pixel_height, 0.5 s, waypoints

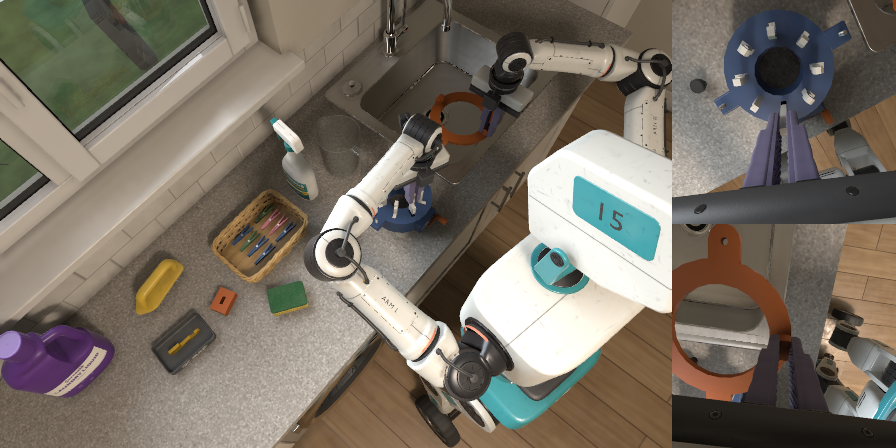R 300 1028 722, 0 100 0, 74 0 -68, 11. L 105 1045 549, 0 100 0, 91 0 43, 7. Base. Camera 1211, -7 91 42, 100 8 0

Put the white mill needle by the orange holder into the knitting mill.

R487128183500500500489 L414197152500500515493 B500500500
